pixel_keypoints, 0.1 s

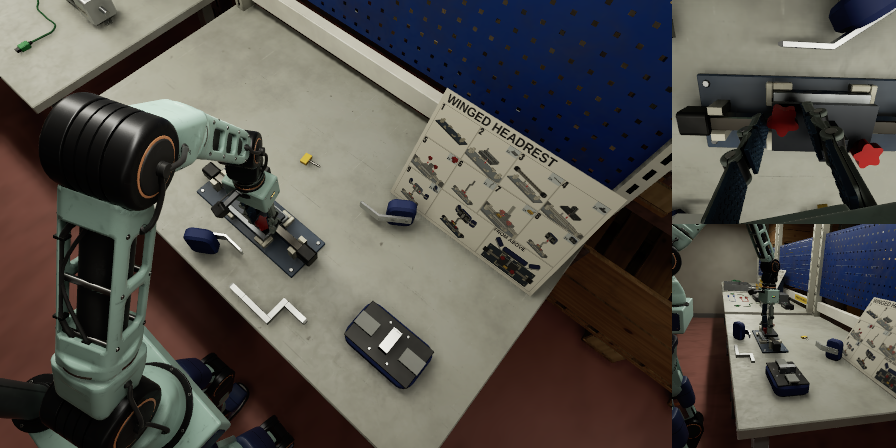R -171 -8 999, -1 44 90, -90 -39 18, 44. Base. Camera 1830, 0 -44 -90

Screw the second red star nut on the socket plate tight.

R418455500441495504411491495 B500500500
